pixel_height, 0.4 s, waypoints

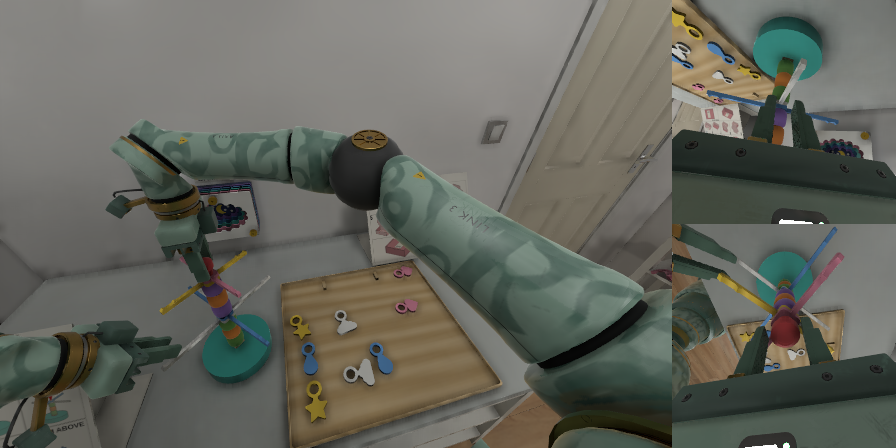R -247 314 320, 0 100 0, -31 0 95, 41. L -299 418 222, 31 78 55, -88 1 48, 20. Base. Head -27 34. Camera 615, 0 57 82, 100 0 0

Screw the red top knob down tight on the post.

R203265300499395500500 L166346197 B500500500
